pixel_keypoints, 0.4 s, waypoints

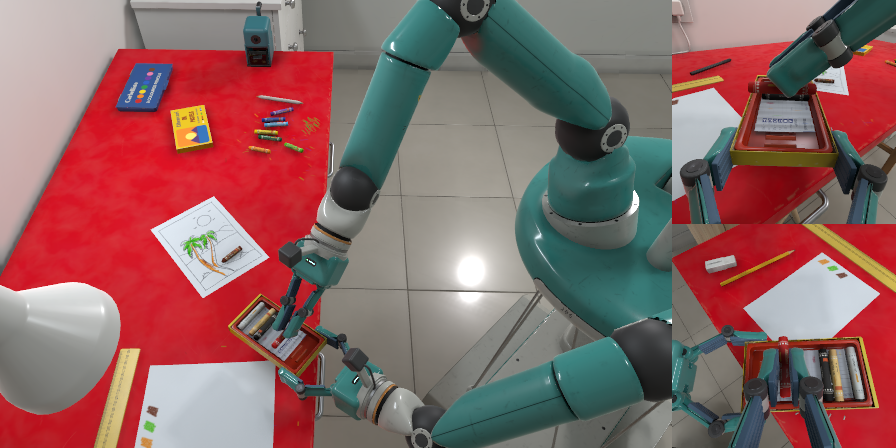R -74 154 824, -44 89 14, -80 -46 39, 9. L -52 206 853, -79 -34 52, 60 -61 52, 78. Camera 843, 0 -64 -76

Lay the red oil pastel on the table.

R440469583405561592397547592 L527748500484661498447724502
